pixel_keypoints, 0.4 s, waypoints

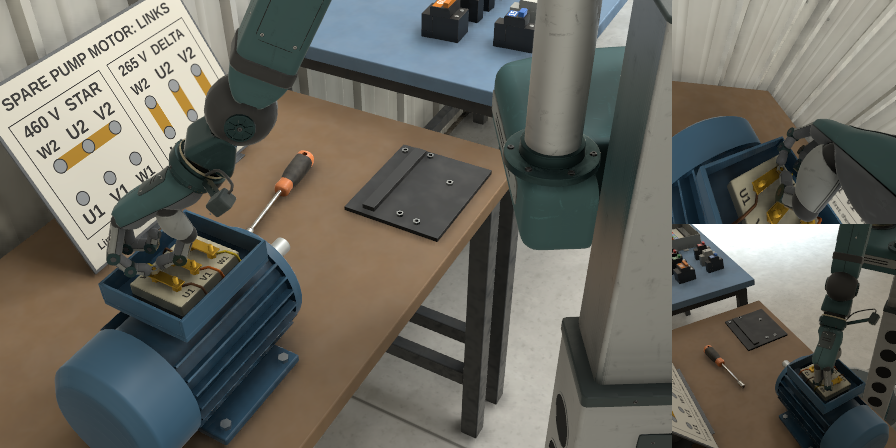R -212 56 990, 0 83 55, -100 -5 8, 0, tips 11 37 107, 25 54 108, 7 44 71. Base. Camera 868, -6 -77 -64

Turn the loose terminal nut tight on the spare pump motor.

R306437501327570500311568501t507504497i497497497m500500499 B500500500
